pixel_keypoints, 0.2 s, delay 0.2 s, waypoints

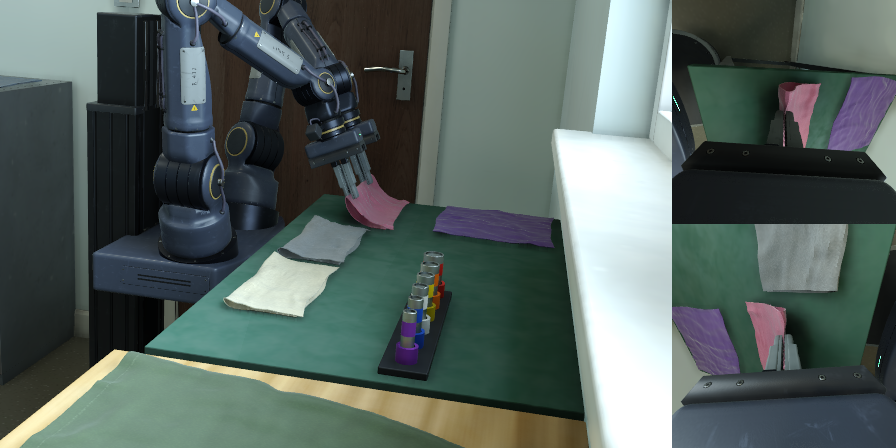R 31 -62 1734, 33 93 15, -92 28 28, 2. L 66 -98 1885, 33 93 15, 92 -28 -28, 2. Base. Camera 1206, 6 -97 -25

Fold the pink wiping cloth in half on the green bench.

R477383509502462509495466508 L494368508520440507509446508 B500500500
